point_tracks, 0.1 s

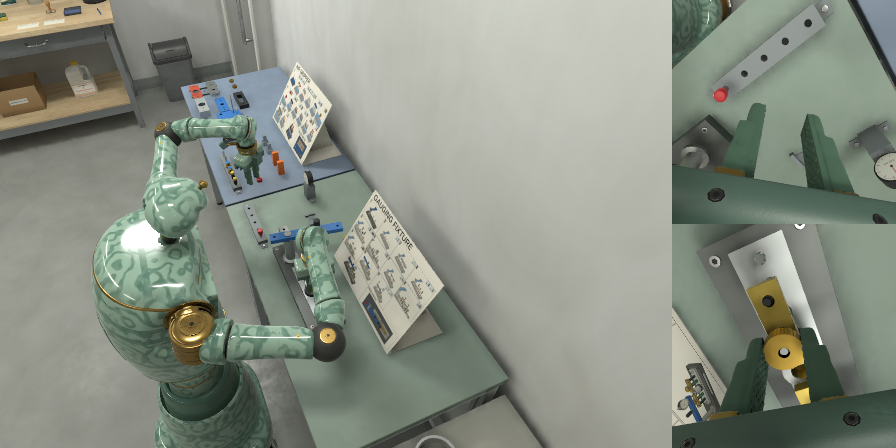R -62 191 1405, 2 70 71, -97 19 -16, 27. L -294 -163 1624, 2 70 71, 45 -64 62, 30. Base. Camera 1252, -2 -70 -71
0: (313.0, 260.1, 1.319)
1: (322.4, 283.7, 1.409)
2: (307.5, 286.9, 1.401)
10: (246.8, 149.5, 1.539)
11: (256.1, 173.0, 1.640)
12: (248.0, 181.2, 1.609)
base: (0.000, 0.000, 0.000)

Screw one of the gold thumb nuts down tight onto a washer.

0: (313.7, 260.2, 1.319)
1: (321.5, 285.8, 1.403)
2: (309.5, 284.7, 1.406)
10: (247.0, 149.6, 1.539)
11: (256.2, 173.1, 1.640)
12: (248.2, 181.3, 1.609)
